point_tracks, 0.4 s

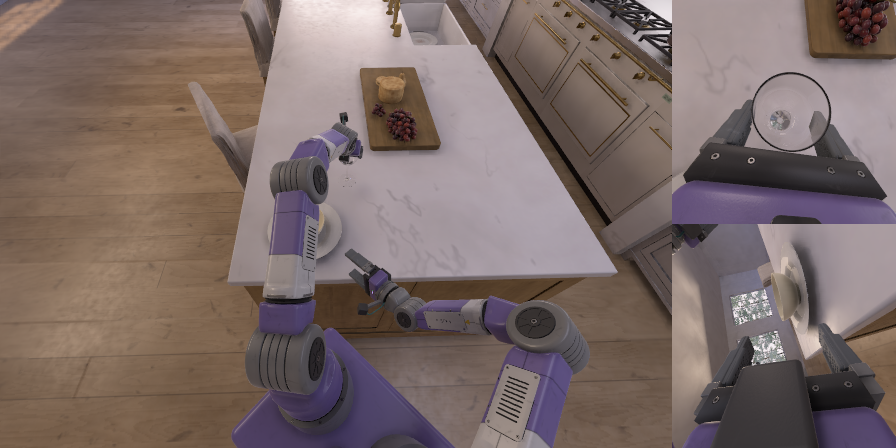R 50 122 868, -65 -49 59, 14 68 72, 94. L 43 -257 1039, 11 -6 99, 98 15 -11, 78. Camera 1816, 0 -56 -83
0: (381.1, 288.1, 0.797)
1: (349.7, 252.1, 0.827)
2: (353.5, 273.8, 0.909)
10: (344.3, 144.9, 0.920)
11: (360.5, 153.5, 1.034)
12: (333.6, 150.3, 1.044)

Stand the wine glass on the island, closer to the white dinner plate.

0: (381.2, 288.1, 0.797)
1: (349.7, 252.1, 0.827)
2: (353.5, 273.8, 0.909)
10: (355.3, 159.6, 0.884)
11: (371.2, 167.7, 0.996)
12: (345.2, 163.0, 1.009)
